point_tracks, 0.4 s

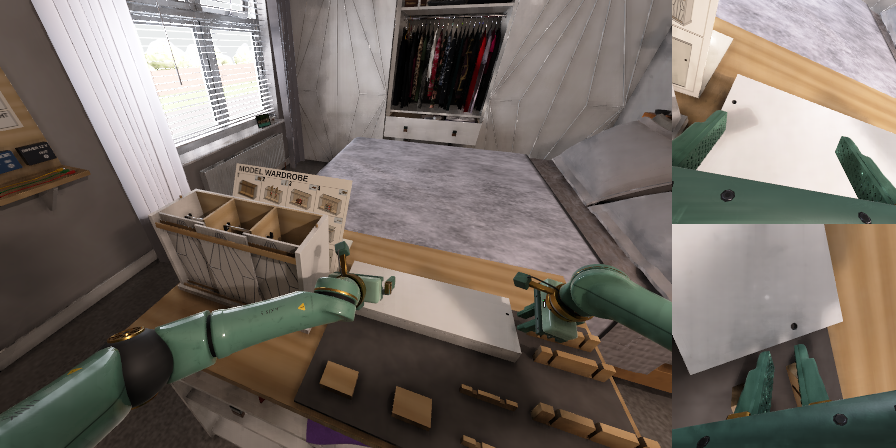R 443 229 609, -3 56 83, 37 -76 53, 22. L 79 135 642, 39 1 92, 92 3 -39, 110. Base. Head 0 34. Camera 1379, 0 -83 -56
0: (561.5, 305.0, 0.510)
1: (523.5, 329.1, 0.598)
2: (523.2, 311.8, 0.620)
10: (350.6, 287.9, 0.532)
11: (393.2, 280.4, 0.617)
12: (342.4, 274.5, 0.667)
base: (0.000, 0.000, 0.000)
head: (0.007, 0.600)

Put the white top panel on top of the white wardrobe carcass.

0: (561.6, 305.0, 0.510)
1: (523.5, 329.1, 0.598)
2: (523.2, 311.8, 0.620)
10: (348.1, 279.7, 0.591)
11: (387.3, 273.9, 0.676)
12: (341.0, 268.9, 0.727)
